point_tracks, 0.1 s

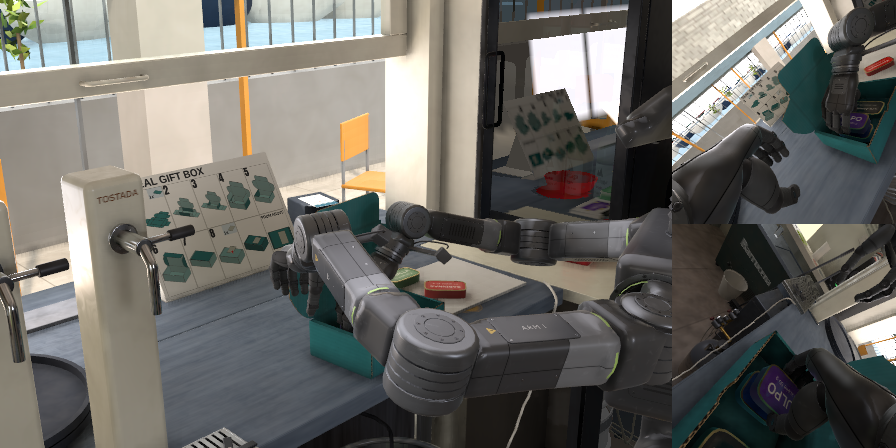R 57 197 1537, -16 88 45, -61 27 -75, 50, tips 15 13 124, 20 79 125, 5 79 126, -13 78 121, -28 74 110. L -50 124 1322, -7 84 53, 32 53 -79, 41, tips 15 -18 124, 21 -75 125, 4 -75 125, -13 -75 122, -28 -78 109. Base. Camera 729, -2 -95 -31
0: (375.6, 271.6, 1.483)
1: (374.5, 316.9, 1.564)
2: (353.7, 330.2, 1.511)
3: (0.015, 0.013, 0.124)
4: (0.020, 0.079, 0.125)
5: (0.005, 0.079, 0.126)
6: (-0.013, 0.078, 0.121)
7: (-0.028, 0.074, 0.110)
10: (308.4, 237.5, 1.258)
11: (310.4, 307.9, 1.298)
12: (300.0, 286.1, 1.346)
13: (0.015, -0.018, 0.124)
14: (0.021, -0.075, 0.125)
15: (0.004, -0.075, 0.125)
16: (-0.013, -0.075, 0.122)
17: (-0.028, -0.078, 0.109)
base: (0.000, 0.000, 0.000)

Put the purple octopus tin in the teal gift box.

0: (376.1, 281.4, 1.489)
1: (372.8, 327.5, 1.565)
2: (356.3, 338.2, 1.523)
3: (0.016, 0.041, 0.119)
4: (0.020, 0.064, 0.123)
5: (0.005, 0.071, 0.124)
6: (-0.012, 0.074, 0.121)
10: (308.6, 237.4, 1.258)
11: (310.5, 307.7, 1.298)
12: (300.1, 286.1, 1.346)
13: (0.015, -0.019, 0.124)
16: (-0.013, -0.076, 0.122)
